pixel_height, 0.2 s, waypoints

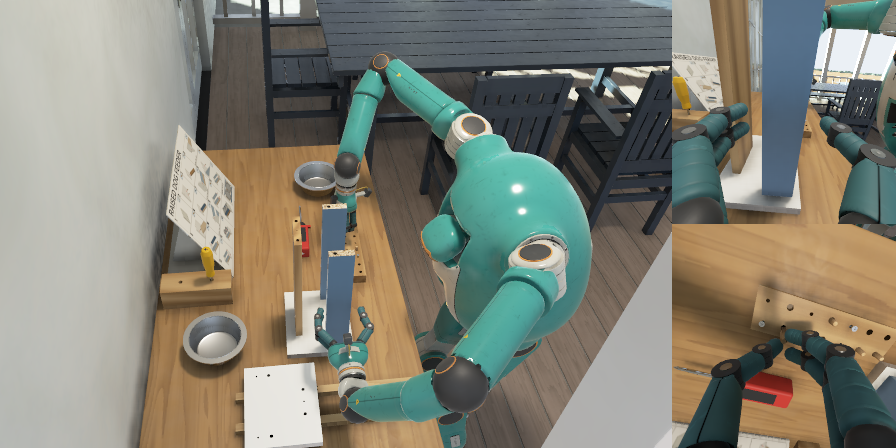R 67 1206 1277, 0 100 0, 43 0 -90, 1, tips 0 -10 146, 12 9 147, -12 8 146. L 51 1089 848, -14 -3 99, 99 -3 14, 80, tips 0 49 145, 12 -48 147, -12 -47 146. Base. Camera 1283, 2 68 73, 100 -4 0

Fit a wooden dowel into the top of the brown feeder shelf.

R342221098500501500499t500502500i500498499m500499500 L340313195500500500501t500500500i500499500m500500500 B500500500
